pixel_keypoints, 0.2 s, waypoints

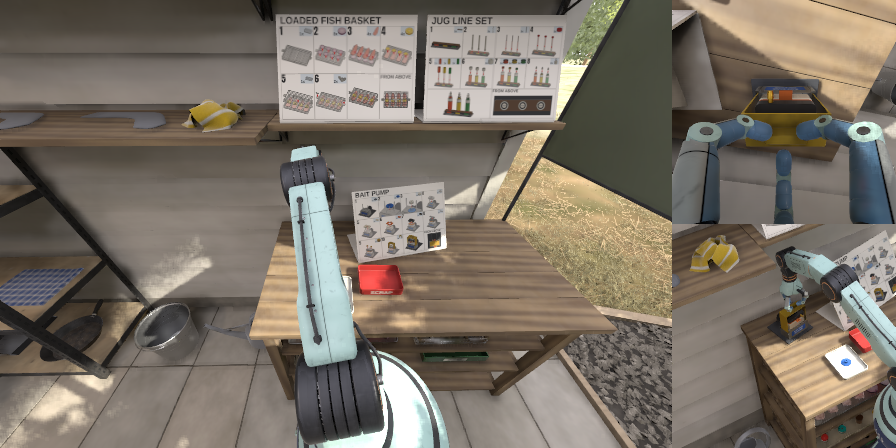R -89 -29 956, 0 79 61, -95 -18 24, 31, tips 0 -23 132, 21 12 132, -21 11 133. Base. Head -90 38. Camera 718, 0 -79 -61

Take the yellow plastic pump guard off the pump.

R477457510482494510474491507t500504500i496498500m504498500 B500500500
